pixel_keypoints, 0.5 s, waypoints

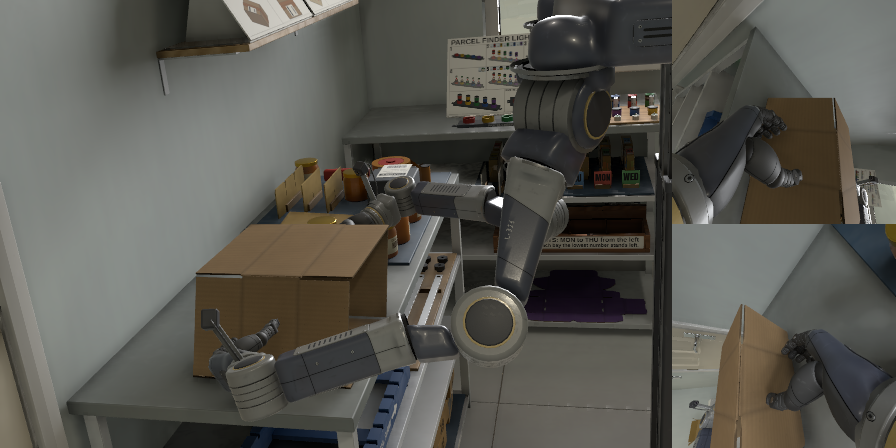R -20 54 1574, -31 35 -88, -76 46 45, 67, tips 15 6 124, 21 88 125, 4 88 125, -12 89 122, -28 90 109. L -129 175 1264, 32 -35 88, 76 -46 -46, 68, tips 15 -5 124, 21 -88 126, 4 -88 125, -12 -89 122, -27 -91 109. Base. Camera 668, -11 -94 -33

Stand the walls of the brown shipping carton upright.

R504516482502534479466565482t501499500i500500500m500500500r500500500 L395707527445635526408667523i500500499r500500500l500500501 B500500500
